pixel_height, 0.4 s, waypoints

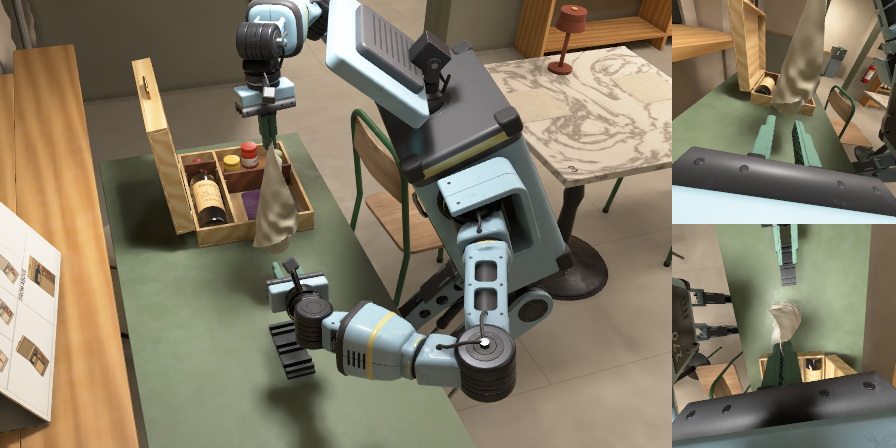R -107 803 1270, 8 99 -12, -90 2 -43, 2. L -68 994 1105, -30 21 93, 95 1 30, 25. Base. Camera 1192, 2 62 78, 100 -3 0

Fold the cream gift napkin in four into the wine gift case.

R266141389500503500503 L283266198497496497500 B500500500
